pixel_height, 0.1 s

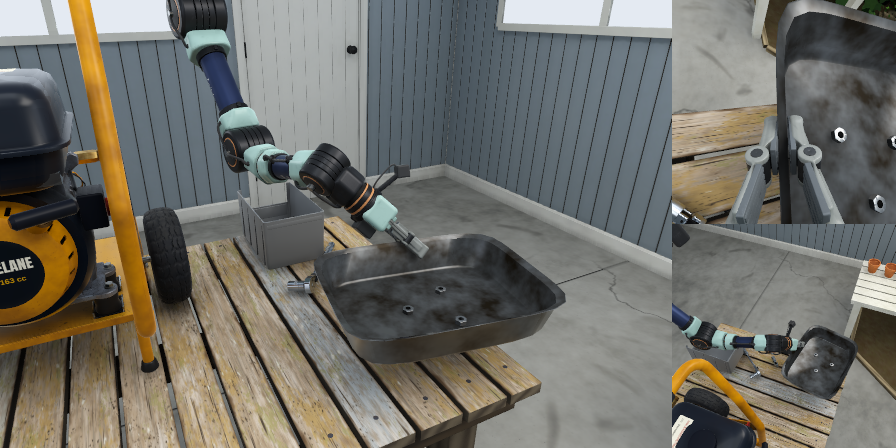R 149 421 813, 74 67 -3, 25 -32 -91, 6. Base. Camera 563, -1 41 91, 100 1 0

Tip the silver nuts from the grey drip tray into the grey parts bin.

R419229181498499499494
